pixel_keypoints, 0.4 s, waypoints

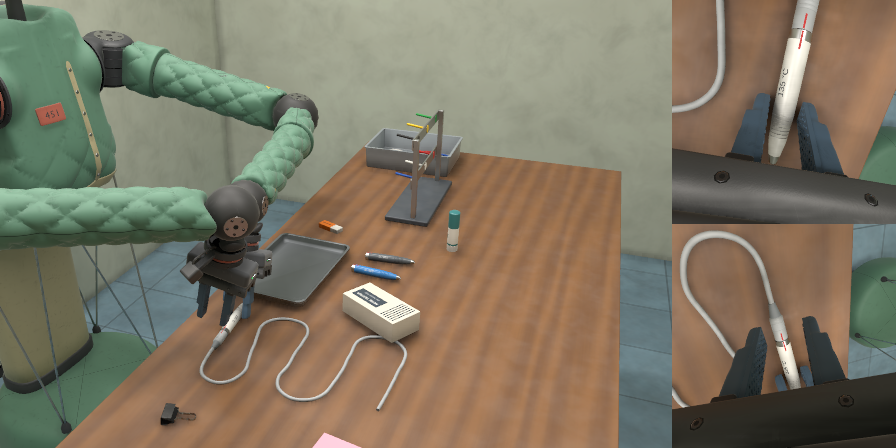R -213 156 1143, -23 84 50, -93 -33 13, 32. L -190 166 1261, -8 99 13, -96 -11 25, 26. Camera 1530, -1 -89 -45

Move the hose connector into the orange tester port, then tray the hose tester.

R392560500390648501366632499 L405537500396626497406629502
